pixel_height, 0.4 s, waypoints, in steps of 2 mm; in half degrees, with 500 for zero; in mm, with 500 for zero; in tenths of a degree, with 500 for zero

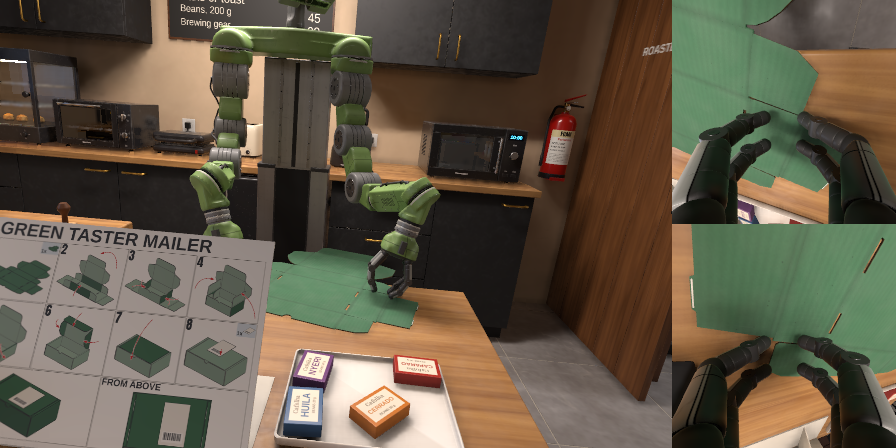R -223 438 930, 28 93 -23, 96 -29 1, 29, tips 19 -22 146, 18 23 146, -18 23 146, -18 -23 146. L 153 438 951, -28 94 -16, 96 27 -11, 29, tips 19 22 147, 18 -23 147, -18 -23 147, -18 23 147. Base. Camera 1243, 2 28 96, 100 -8 0

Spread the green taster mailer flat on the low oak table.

R222270399503499500512t501488503i500500501m500500501r500500501 L359296400500500502503t500504502i500500500m500500500r500500500 B500500501
